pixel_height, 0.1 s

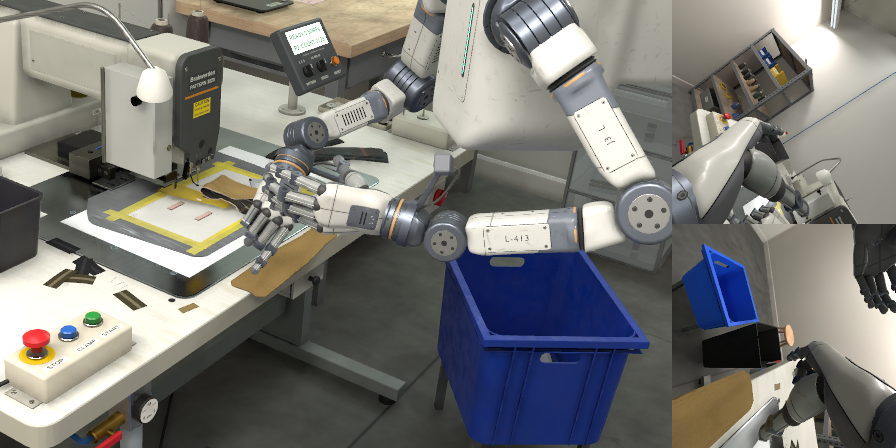R -68 751 1393, -52 84 -17, 17 -10 -98, 72, tips 15 -12 123, 15 105 124, 6 44 74, -10 40 66, -21 39 59. L 7 533 1256, -59 -13 80, 80 4 60, 96, tips 15 12 123, 21 -106 124, 4 -106 125, -13 -107 122, -28 -104 102. Camera 813, 4 44 90, 100 -9 0

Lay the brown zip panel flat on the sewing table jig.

R252255058500500500496t500504501i500492501m500500500r500500500l500499501
